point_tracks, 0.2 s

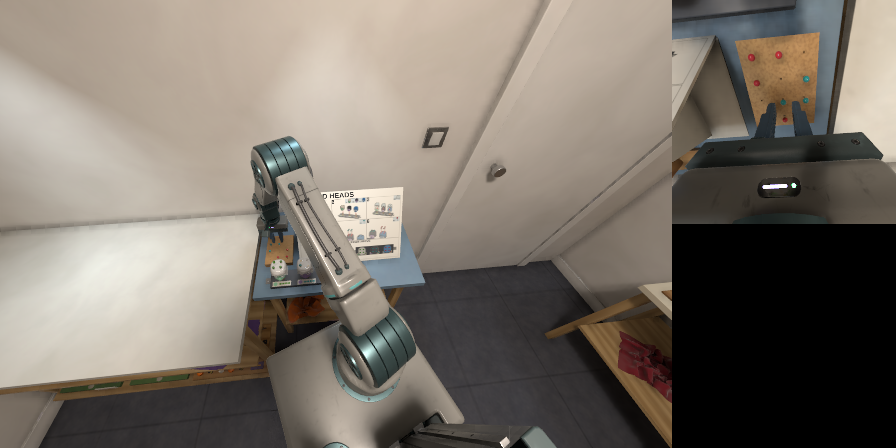R -245 65 939, -1 66 75, -100 7 -7, 22. Camera 816, 0 -66 -75
0: (270.7, 219.2, 0.849)
1: (281.8, 238.1, 0.941)
2: (271.5, 238.9, 0.938)

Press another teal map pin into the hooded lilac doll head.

0: (271.3, 220.8, 0.855)
1: (282.3, 239.4, 0.946)
2: (272.1, 240.2, 0.943)
